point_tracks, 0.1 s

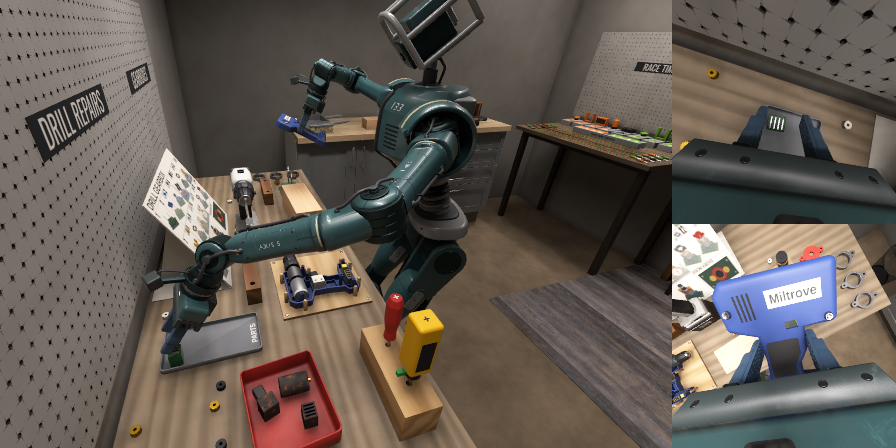R -125 -349 1190, -43 78 44, -1 -50 87, 57. L -329 222 647, -55 80 23, -38 -48 79, 46. Base. Camera 592, 3 -87 -50
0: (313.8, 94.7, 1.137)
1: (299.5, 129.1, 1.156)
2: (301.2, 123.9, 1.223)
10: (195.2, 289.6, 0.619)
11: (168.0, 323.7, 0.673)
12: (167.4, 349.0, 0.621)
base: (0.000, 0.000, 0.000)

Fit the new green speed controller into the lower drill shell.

0: (313.9, 94.6, 1.136)
1: (299.7, 128.6, 1.160)
2: (301.1, 124.1, 1.219)
10: (196.8, 290.6, 0.619)
11: (169.3, 325.1, 0.671)
12: (168.8, 350.3, 0.619)
